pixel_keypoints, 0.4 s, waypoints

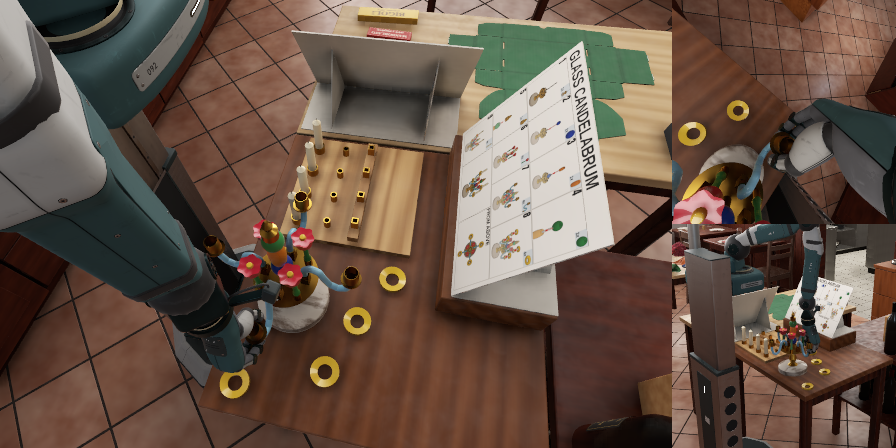R -129 169 636, 22 -3 98, -16 98 6, 22, tips 15 29 124, 24 66 126, 6 65 125. Base. Camera 799, -5 -52 -86

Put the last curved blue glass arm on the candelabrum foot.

R384689510423619506417683510t500484501i499516500m501517501 B500500500
